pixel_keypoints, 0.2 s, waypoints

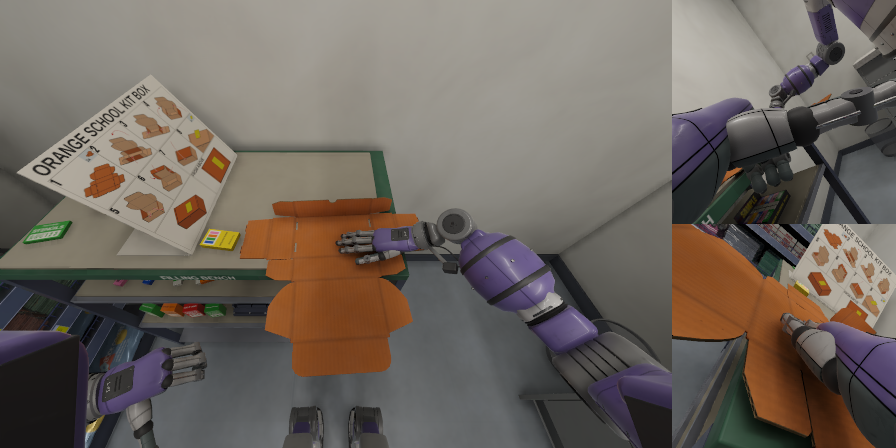R 102 97 603, -25 55 80, -96 -27 -12, 30, tips 55 104 74, 27 143 97, 5 154 102, -18 144 98. L -239 271 414, 57 28 77, -71 63 30, 10, tips 120 -12 55, 19 -35 107, 5 -37 105, -9 -36 101. Base. Head 0 52. Camera 1385, 0 -62 -79

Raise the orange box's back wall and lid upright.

R553524520543561512531557519t500500500i500496504m501473522r500499501 L289742506367721505377709501t500498501i500499501m500499501r500499502 B500500500 E501499
